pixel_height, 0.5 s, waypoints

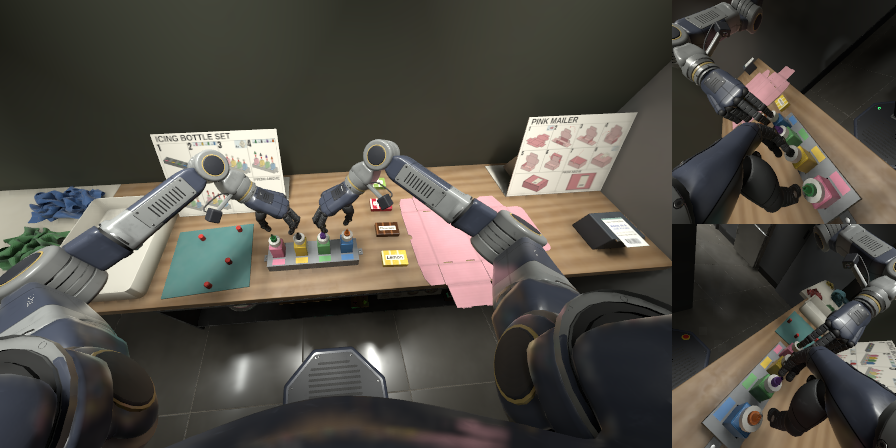R -2 530 367, 0 100 0, -96 0 -28, 48, tips 15 16 124, 24 78 125, 6 79 125, -10 40 66, -21 39 59. L -160 531 356, 0 100 0, -100 0 2, 48, tips 15 -15 124, 24 -78 125, 6 -79 125, -10 -40 66, -21 -39 60. Base. Camera 709, 0 82 57, 100 0 0

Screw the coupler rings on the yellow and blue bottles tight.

R345224172500458500501t500499500i500500500m500500500r500500500l499500500 L285227180500456500501t500500500i500500500m500500499r500500500l500500500 B500500500
